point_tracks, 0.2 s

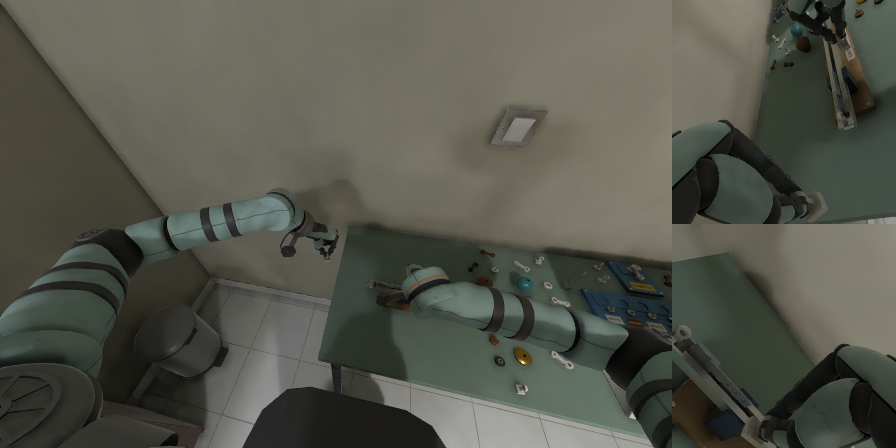R 187 166 563, 12 69 71, 23 -72 66, 0, tips 13 34 104, 14 44 106, 5 38 53. L -24 78 607, 2 70 71, -95 24 -21, 0, tips 13 -34 105, 14 -44 105, 5 -38 53. Base. Head 11 41. Camera 646, -1 -70 -71
0: (415.8, 261.9, 0.478)
1: (409.2, 292.8, 0.557)
2: (409.4, 285.6, 0.570)
3: (0.013, 0.034, 0.104)
4: (0.014, 0.044, 0.106)
5: (0.005, 0.038, 0.053)
10: (323.8, 220.3, 0.522)
11: (322.6, 252.6, 0.605)
12: (329.6, 250.7, 0.609)
13: (0.013, -0.034, 0.105)
14: (0.014, -0.044, 0.105)
15: (0.005, -0.038, 0.053)
base: (0.000, 0.000, 0.000)
head: (0.199, 0.720)

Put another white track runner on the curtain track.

0: (384.2, 250.8, 0.502)
1: (382.9, 281.3, 0.582)
2: (383.7, 274.6, 0.595)
3: (0.014, 0.043, 0.101)
4: (0.015, 0.036, 0.103)
10: (323.8, 220.7, 0.521)
11: (322.5, 253.0, 0.605)
12: (329.7, 251.0, 0.609)
13: (0.015, -0.042, 0.102)
14: (0.015, -0.037, 0.102)
15: (0.005, -0.038, 0.052)
head: (0.198, 0.720)
